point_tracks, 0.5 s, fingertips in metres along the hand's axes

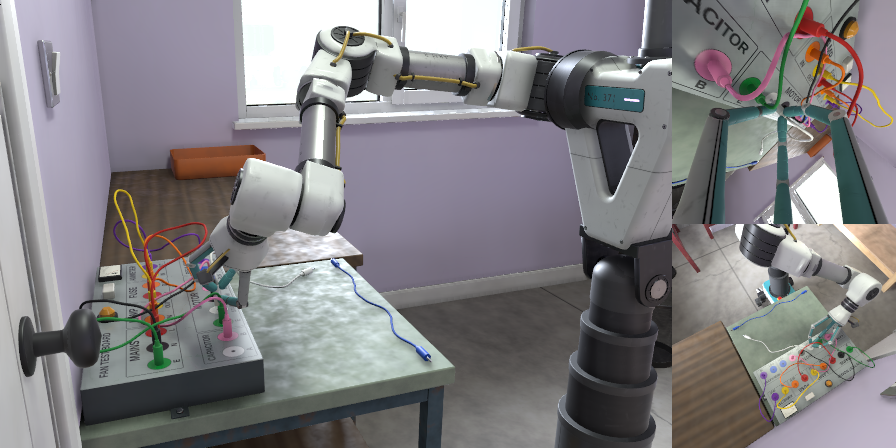R -195 104 969, -36 49 80, -42 -85 33, 10, tips 0 -20 200, 7 1 196, -7 1 196. Base. Camera 474, -1 -96 -29
0: (233.0, 253.7, 0.874)
1: (220.1, 294.0, 0.964)
2: (213.7, 278.1, 0.974)
3 thumb: (0.000, -0.020, 0.200)
4 index: (0.007, 0.001, 0.196)
5 middle: (-0.007, 0.001, 0.196)
base: (0.000, 0.000, 0.000)

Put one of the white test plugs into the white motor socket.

0: (236.1, 267.6, 0.877)
1: (223.4, 307.3, 0.967)
2: (216.3, 289.7, 0.978)
4 index: (-0.009, -0.002, 0.190)
5 middle: (0.009, -0.002, 0.190)
